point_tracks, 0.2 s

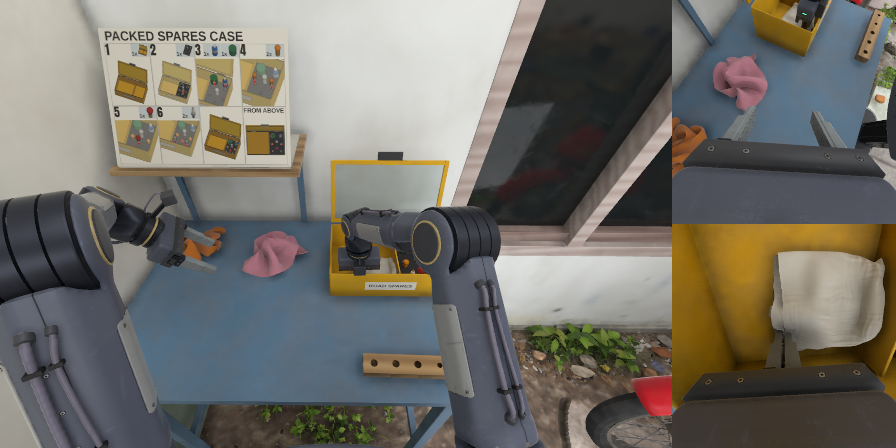R 67 165 835, 5 74 67, 100 -4 -3, 2. L -296 72 659, 60 43 67, 35 62 -70, 79. Base. Head 0 41. Camera 697, 0 -75 -66
0: (357.9, 251.5, 0.755)
1: (354.1, 279.2, 0.836)
2: (361.5, 278.9, 0.835)
10: (154.4, 232.9, 0.578)
11: (208.3, 269.6, 0.624)
12: (207.0, 239.8, 0.694)
base: (0.000, 0.000, 0.000)
head: (0.001, 0.722)

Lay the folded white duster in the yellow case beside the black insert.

0: (358.8, 252.2, 0.756)
1: (355.2, 279.8, 0.836)
2: (362.0, 279.6, 0.835)
10: (154.5, 232.9, 0.578)
11: (208.4, 269.5, 0.624)
12: (207.0, 239.7, 0.694)
